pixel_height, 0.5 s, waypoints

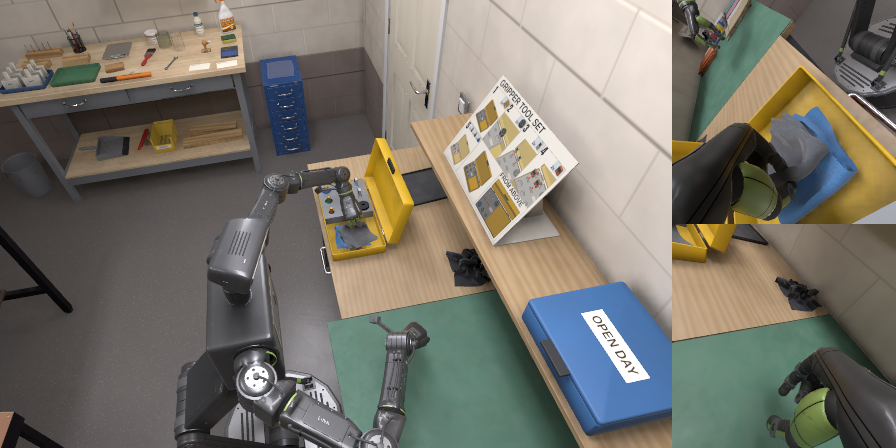R 152 1296 683, -10 99 9, 69 0 72, 14, tips 15 26 124, 15 67 125, 7 44 74, -10 40 66, -21 39 60. L -10 1352 1256, 16 98 8, -20 -5 98, 0, tips 16 -38 123, 17 -54 123, 7 -45 63, -10 -43 56, -22 -42 51. Base. Camera 1397, -4 73 68, 100 6 0

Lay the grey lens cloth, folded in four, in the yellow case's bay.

R405342101500500500499t500500500i500500500m500500500r500500499l500500500 L350224038501500499500t501491497i501508497m500500500r500501500l500500500
